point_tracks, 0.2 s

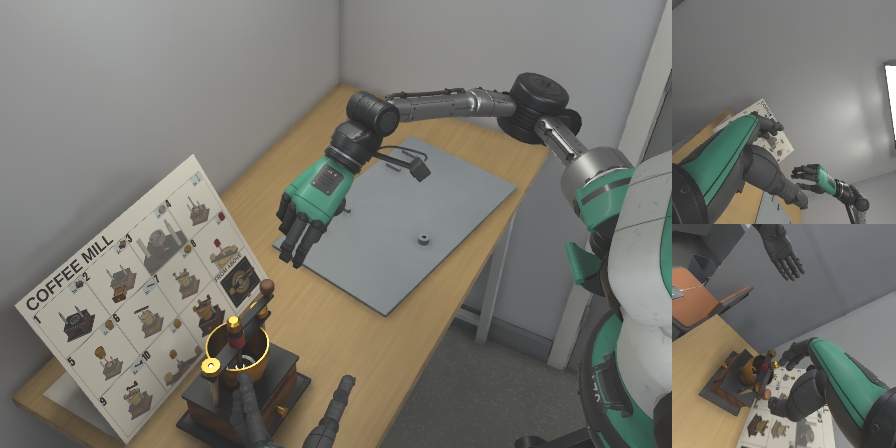R -47 34 1101, -33 70 64, -47 47 -75, 50, tips 15 14 124, 24 79 125, 6 79 125, -10 41 66, -22 39 59. L -46 182 828, 6 -80 60, 99 -3 -13, 96, tips 15 12 123, 21 -106 124, 4 -106 125, -13 -107 122, -28 -104 102. Base. Camera 1096, 0 -73 -69
0: (329.5, 187.5, 1.025)
1: (315.1, 234.8, 1.127)
2: (291.8, 257.7, 1.075)
3: (0.015, 0.014, 0.124)
4: (0.024, 0.079, 0.125)
5: (0.006, 0.079, 0.125)
6: (-0.010, 0.041, 0.066)
7: (-0.022, 0.039, 0.059)
10: (283.8, 493.0, 0.757)
11: (345.5, 384.4, 0.820)
12: (244.2, 384.3, 0.836)
13: (0.015, 0.012, 0.123)
14: (0.021, -0.106, 0.124)
15: (0.004, -0.106, 0.125)
16: (-0.013, -0.107, 0.122)
17: (-0.028, -0.104, 0.102)
base: (0.000, 0.000, 0.000)

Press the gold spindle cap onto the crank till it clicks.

0: (328.9, 186.4, 1.024)
1: (314.9, 234.0, 1.126)
2: (291.8, 257.0, 1.074)
4: (0.023, 0.079, 0.125)
6: (-0.010, 0.041, 0.067)
7: (-0.021, 0.039, 0.058)
10: (283.5, 493.1, 0.757)
11: (345.2, 384.5, 0.820)
12: (243.9, 384.4, 0.836)
